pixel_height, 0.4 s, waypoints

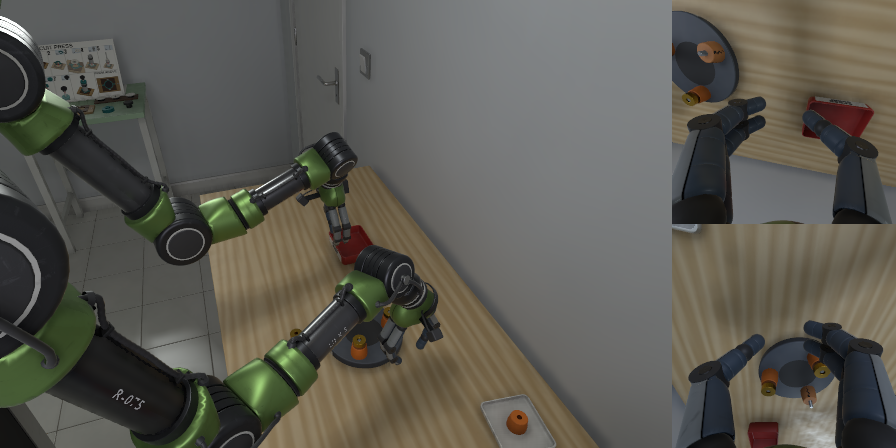R 126 719 591, -3 100 -1, -89 -3 -45, 43, tips 0 -30 145, 12 30 146, -12 29 147. L -11 671 905, 10 99 -12, -31 14 94, 40, tips 0 30 146, 12 -28 146, -12 -28 146. Base. Camera 817, -1 58 82, 100 2 0

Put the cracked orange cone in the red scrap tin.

R498386089500522497499t500500500i500500500m500500500 L340267118510559505501t500501500i500500500m500500500 B500500500
